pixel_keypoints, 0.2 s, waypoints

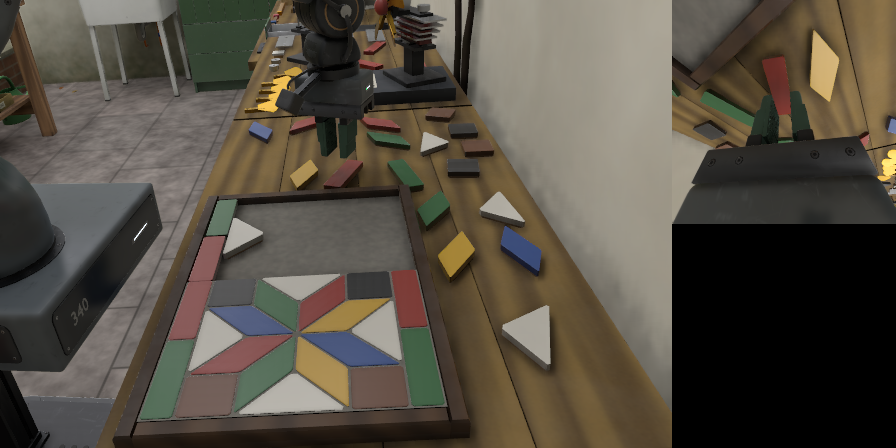R 3 -113 835, 6 87 50, -92 -14 37, 18. Camera 365, -6 -86 -50

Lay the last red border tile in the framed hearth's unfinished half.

R496255500522384495482378505
